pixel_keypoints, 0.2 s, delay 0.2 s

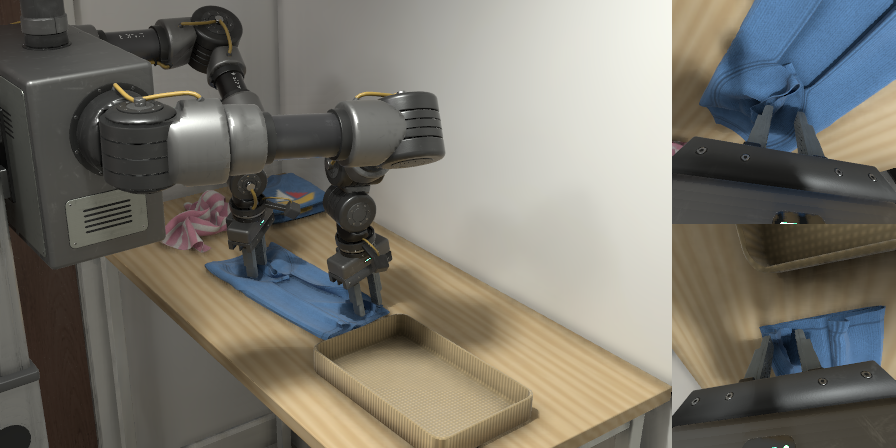R 57 144 1736, 17 84 52, -74 45 -49, 32. L -155 80 1868, 6 82 57, -35 56 -75, 32. Base. Camera 867, 0 -91 -41

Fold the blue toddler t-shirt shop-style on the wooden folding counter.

R528528505539610499518624496 L416475508412569495426550500 B500500500
